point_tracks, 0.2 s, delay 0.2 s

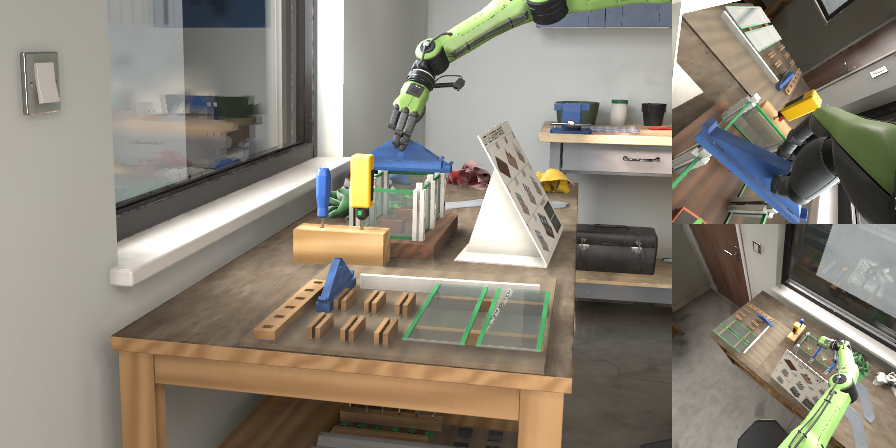R 148 -184 2099, -32 90 28, -26 20 -94, 10, tips 15 34 124, 24 59 125, 7 59 125, -10 38 61. Base. Camera 451, 0 -98 -19
0: (418.5, 92.1, 2.065)
1: (401.4, 141.3, 2.113)
2: (398.8, 142.9, 2.085)
3: (0.015, 0.034, 0.124)
4: (0.024, 0.059, 0.125)
5: (0.007, 0.059, 0.125)
6: (-0.010, 0.038, 0.061)
base: (0.000, 0.000, 0.000)

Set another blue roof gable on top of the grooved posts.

0: (417.6, 94.9, 2.067)
1: (400.3, 144.3, 2.110)
2: (398.6, 145.4, 2.091)
3: (0.016, 0.044, 0.121)
4: (0.023, 0.053, 0.124)
5: (0.006, 0.053, 0.123)
